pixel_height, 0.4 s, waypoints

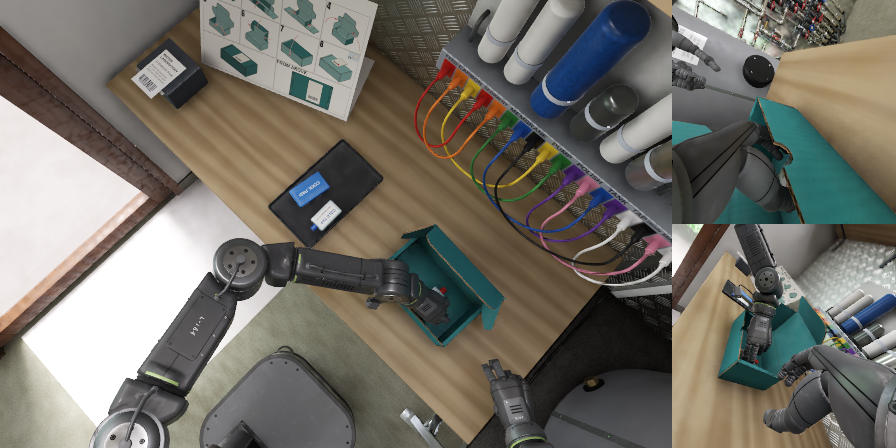R 304 905 -109, 7 96 27, -21 -25 95, 38, tips 13 14 104, 20 65 106, 5 65 105, -8 33 56, -18 33 50. L 219 1031 46, 31 91 27, -66 0 76, 45, tips 13 -10 104, 20 -68 105, 6 -68 105, -8 -34 53, -18 -33 47. Base. Camera 1059, 0 98 22, 100 0 0

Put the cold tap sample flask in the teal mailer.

R491380154500500500501t500500500i500500500r500500500l500500500 L426297113500500500501t500500500i500500500m500500500r500500503l500500502
